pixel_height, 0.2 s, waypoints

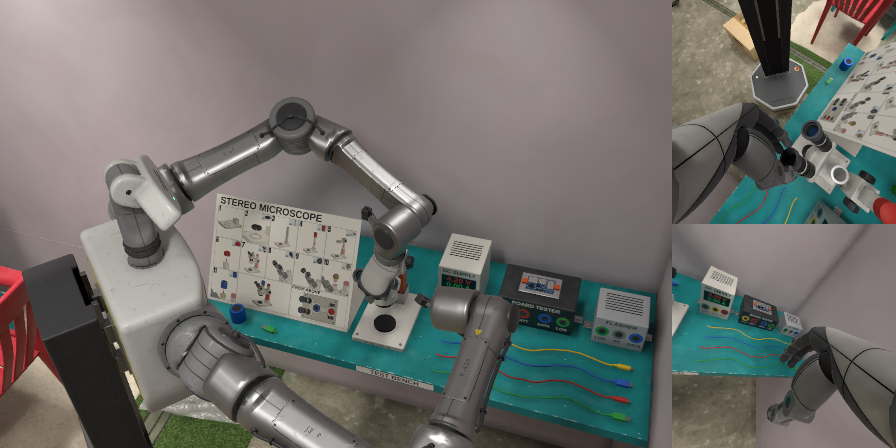R 221 1074 918, -1 100 0, 78 1 63, 69, tips 12 8 134, 26 94 136, 7 94 135, -11 44 71. L 36 1095 1161, 26 74 62, 61 -63 48, 29, tips 15 -28 134, 25 -73 136, 7 -72 135, -11 -44 72. Base. Camera 1362, -4 62 78, 100 7 0

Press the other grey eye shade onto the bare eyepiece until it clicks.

R482350288500500500501t500500500i500500500m500500500r500500500 L381272289500504502528t498513500i500489500m501474502r500500500 B501500501
